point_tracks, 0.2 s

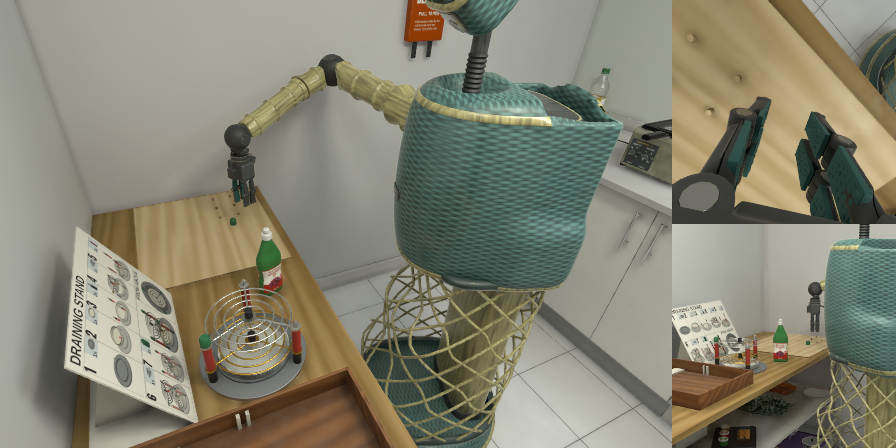R -332 -95 1466, -2 84 54, 78 35 -52, 38. Base. Camera 845, 2 -84 -55
0: (240.2, 166.8, 1.401)
1: (238.6, 194.4, 1.481)
2: (249.2, 199.5, 1.451)
base: (0.000, 0.000, 0.000)

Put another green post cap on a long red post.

0: (242.3, 162.6, 1.450)
1: (240.7, 189.5, 1.531)
2: (250.9, 194.3, 1.501)
